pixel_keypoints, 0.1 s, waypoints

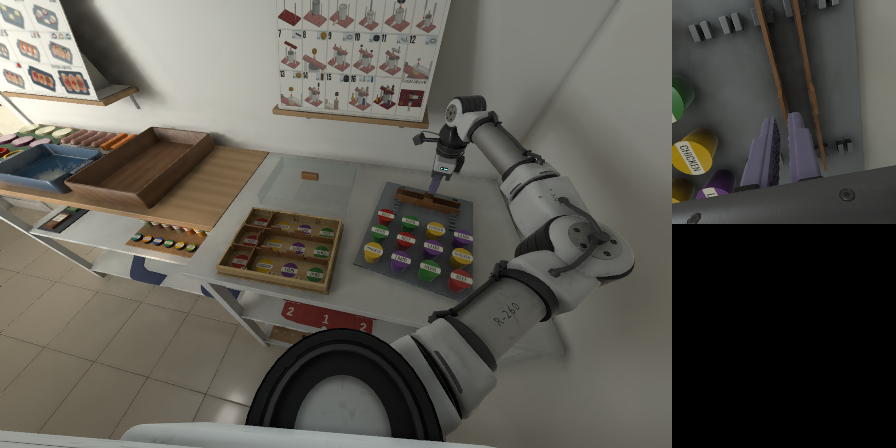R 295 -109 680, 0 65 76, 38 -70 60, 10. Base. Camera 535, 0 -65 -76

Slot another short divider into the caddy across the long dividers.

R606408541591462532593452539 B501500500
